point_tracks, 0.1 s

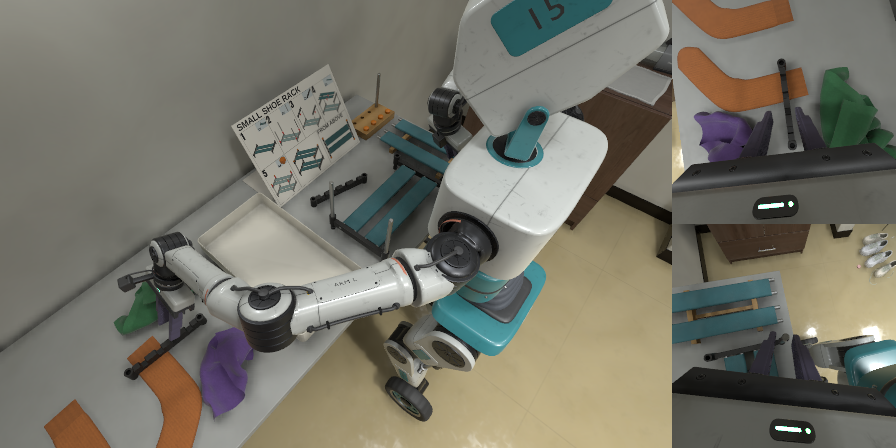R 357 -197 1099, 39 36 85, 48 71 -52, 30. L -405 249 891, -28 77 58, -70 -57 42, 42. Base. Camera 960, -2 -58 -81
0: (449.8, 134.6, 0.997)
1: (449.2, 152.1, 1.111)
2: (460.1, 162.3, 1.086)
10: (168.5, 293.4, 0.822)
11: (161.4, 317.1, 0.904)
12: (174.4, 334.9, 0.878)
base: (0.000, 0.000, 0.000)

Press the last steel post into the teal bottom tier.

0: (442.9, 130.0, 0.967)
1: (442.7, 148.2, 1.083)
2: (454.1, 158.4, 1.057)
10: (168.6, 293.6, 0.822)
11: (161.5, 317.3, 0.905)
12: (174.6, 335.1, 0.879)
